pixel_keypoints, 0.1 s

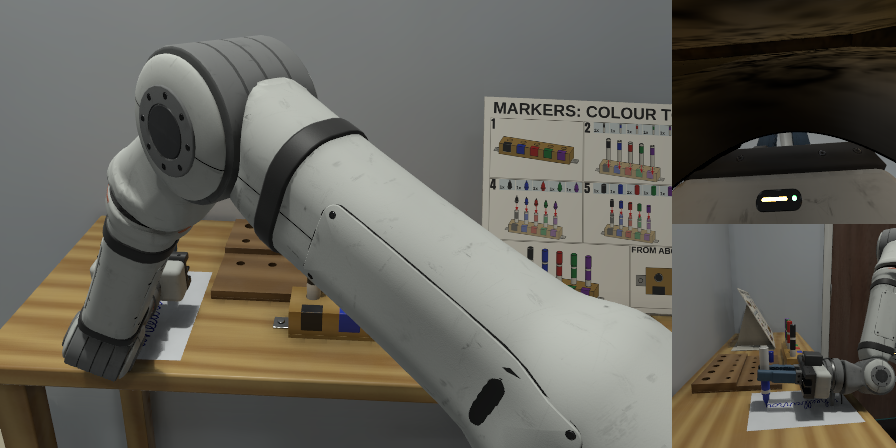R -242 17 849, 4 -49 87, -100 -4 2, 17. Base. Camera 463, 4 -90 -43

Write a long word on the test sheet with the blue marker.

R306589504339516504325515503 B500500500
